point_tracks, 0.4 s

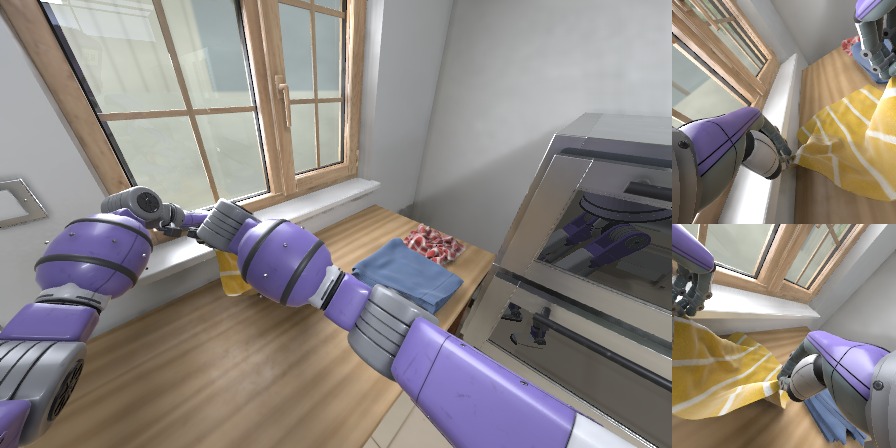R -158 90 564, 1 78 62, 26 -60 75, 0, tips 15 50 120, 19 58 126, 4 54 124, -13 51 122. L -336 59 626, -1 76 65, -40 59 -70, 0, tips 16 -44 122, 20 -59 125, 4 -55 124, -12 -52 121. Base. Head -9 31. Camera 1389, 0 -85 -52
0: (262.1, 221.3, 0.489)
1: (270.1, 261.8, 0.556)
2: (273.9, 256.0, 0.571)
3: (0.015, 0.050, 0.120)
4: (0.019, 0.058, 0.126)
5: (0.004, 0.054, 0.124)
6: (-0.013, 0.051, 0.122)
10: (198.3, 209.7, 0.548)
11: (212.1, 246.5, 0.619)
12: (217.6, 241.8, 0.633)
13: (0.016, -0.044, 0.122)
14: (0.020, -0.059, 0.125)
15: (0.004, -0.055, 0.124)
16: (-0.012, -0.052, 0.121)
base: (0.000, 0.000, 0.000)
head: (-0.149, 0.549)

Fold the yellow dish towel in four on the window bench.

0: (262.6, 221.2, 0.490)
1: (270.5, 261.7, 0.557)
2: (274.2, 255.9, 0.572)
3: (0.019, 0.065, 0.111)
4: (0.020, 0.040, 0.118)
5: (0.005, 0.048, 0.121)
10: (198.8, 209.6, 0.549)
11: (212.4, 246.4, 0.620)
12: (218.0, 241.7, 0.634)
13: (0.019, -0.066, 0.111)
14: (0.020, -0.042, 0.118)
15: (0.004, -0.049, 0.121)
base: (-0.033, -0.010, 0.069)
